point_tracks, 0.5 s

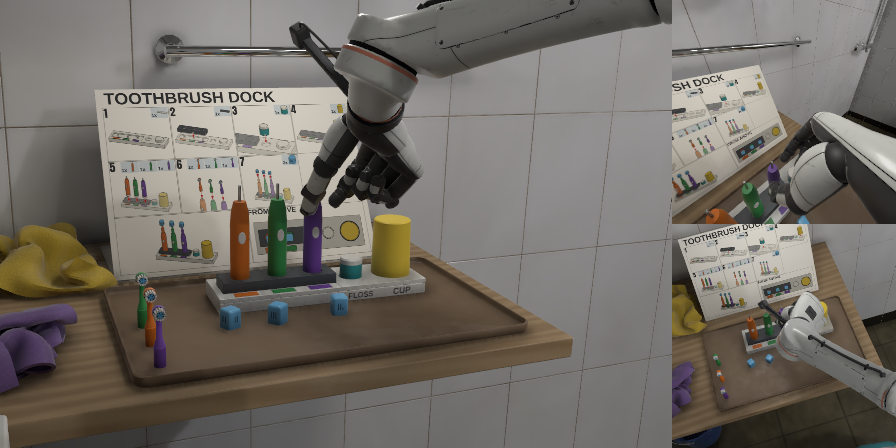R -14 -34 1078, -50 69 52, 59 -18 79, 22, tips 21 36 176, 22 97 178, 9 62 104, -14 56 92, -30 56 84. Camera 1190, 3 -97 -26
0: (370.9, 131.8, 1.015)
1: (315.4, 200.6, 1.061)
2: (334.0, 195.9, 1.095)
3: (0.021, 0.036, 0.176)
4: (0.022, 0.097, 0.178)
5: (0.009, 0.062, 0.104)
6: (-0.014, 0.056, 0.092)
7: (-0.030, 0.056, 0.084)

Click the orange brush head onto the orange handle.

0: (336.2, 117.7, 0.949)
1: (282.9, 197.8, 0.988)
2: (302.0, 192.5, 1.022)
3: (0.022, 0.037, 0.176)
4: (0.022, 0.096, 0.178)
5: (0.009, 0.062, 0.105)
6: (-0.014, 0.057, 0.093)
7: (-0.030, 0.055, 0.084)
